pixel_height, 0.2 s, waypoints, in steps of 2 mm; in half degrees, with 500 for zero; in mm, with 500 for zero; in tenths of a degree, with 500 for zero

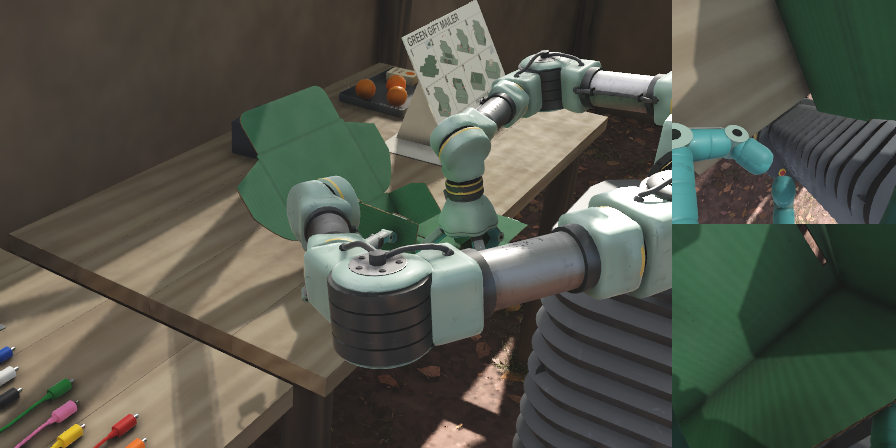R 264 743 1208, 20 98 -7, 92 -21 -32, 87, tips 0 -116 124, 17 10 108, -17 10 108. L 65 686 1027, 25 86 44, 44 -51 74, 83, tips 0 111 126, 16 -9 108, -16 -10 108. Base. Camera 1539, 2 48 88, 100 -5 0

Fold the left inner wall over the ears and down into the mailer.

R474278395498499495496t500506505i500500500m500500500 L364292426504497497501t500501499i500500500m500500500 B500500500
